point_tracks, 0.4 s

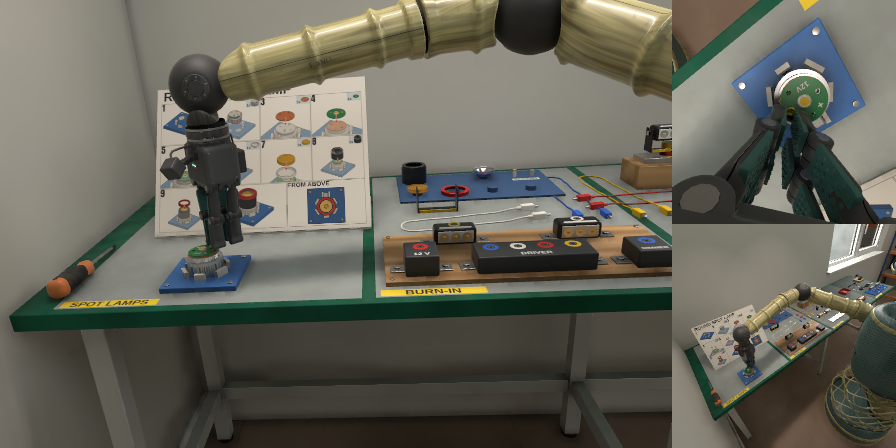R -179 15 844, 7 93 35, -58 -24 78, 8. Base. Camera 367, -7 -93 -35
0: (210.9, 159.1, 0.802)
1: (226.3, 234.9, 0.833)
2: (218.9, 230.3, 0.854)
base: (0.000, 0.000, 0.000)

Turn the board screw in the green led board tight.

0: (211.1, 161.4, 0.786)
1: (219.4, 239.5, 0.816)
2: (225.8, 233.2, 0.839)
